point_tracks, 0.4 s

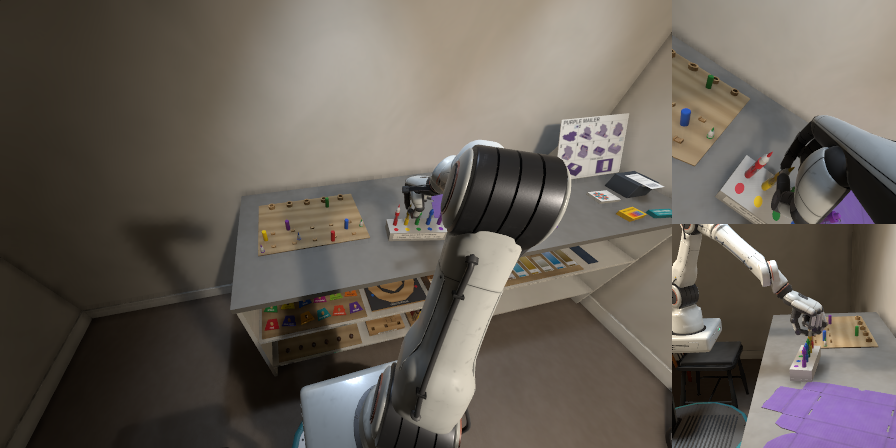R 279 -50 925, 0 69 73, -7 -73 68, 0, tips 23 50 154, 26 78 157, 9 64 89, -14 61 79, -31 59 72. Base. Camera 1519, 0 -72 -69
0: (415.9, 184.8, 0.838)
1: (409.0, 211.8, 0.918)
2: (407.5, 208.2, 0.932)
3: (0.023, 0.050, 0.154)
4: (0.026, 0.078, 0.157)
5: (0.009, 0.064, 0.089)
6: (-0.014, 0.061, 0.079)
7: (-0.031, 0.059, 0.072)
base: (0.000, 0.000, 0.000)

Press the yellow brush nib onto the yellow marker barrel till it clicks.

0: (416.4, 183.4, 0.833)
1: (409.3, 210.6, 0.914)
2: (407.9, 207.0, 0.928)
3: (0.025, 0.060, 0.150)
4: (0.028, 0.069, 0.152)
7: (-0.030, 0.059, 0.073)
